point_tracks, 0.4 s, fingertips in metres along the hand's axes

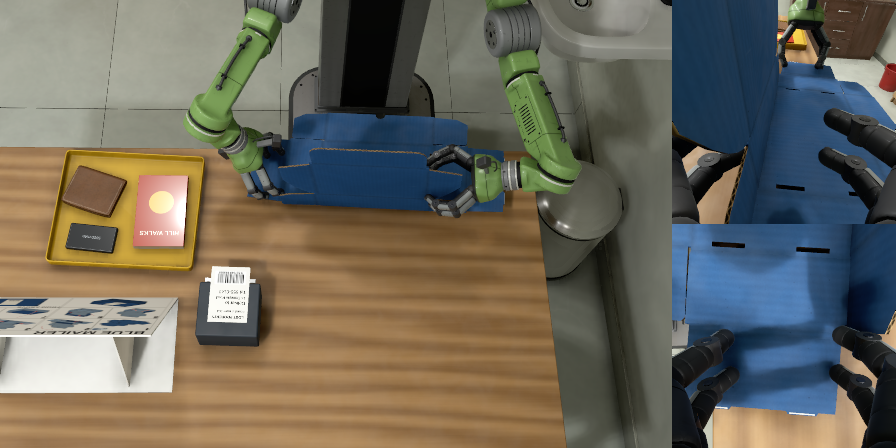R -137 -112 1735, 42 36 83, 0 92 -40, 80, tips 18 -48 147, 18 48 147, -18 48 146, -18 -49 146. L 191 -83 1638, -95 8 30, 4 -94 35, 61, tips 18 38 138, 18 -39 139, -18 -39 138, -18 38 139. Base. Camera 2399, 4 -40 -92
0: (242.8, 147.3, 1.635)
1: (272.2, 151.1, 1.755)
2: (270.9, 192.3, 1.715)
3 thumb: (0.018, -0.048, 0.147)
4 index: (0.018, 0.048, 0.147)
5 middle: (-0.018, 0.048, 0.146)
6 ring: (-0.018, -0.049, 0.146)
10: (487.6, 176.7, 1.601)
11: (428.4, 164.3, 1.652)
12: (428.6, 200.8, 1.623)
13 thumb: (0.018, 0.038, 0.138)
14 index: (0.018, -0.039, 0.139)
15 middle: (-0.018, -0.039, 0.138)
16 ring: (-0.018, 0.038, 0.139)
base: (0.000, 0.000, 0.000)

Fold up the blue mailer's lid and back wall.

0: (243.7, 150.2, 1.649)
1: (273.2, 153.4, 1.769)
2: (272.1, 194.5, 1.729)
5 middle: (-0.018, 0.056, 0.147)
6 ring: (-0.018, -0.038, 0.147)
10: (486.2, 164.0, 1.665)
11: (429.4, 151.8, 1.714)
12: (427.2, 177.7, 1.665)
13 thumb: (0.018, 0.038, 0.139)
14 index: (0.018, -0.035, 0.138)
15 middle: (-0.018, -0.036, 0.138)
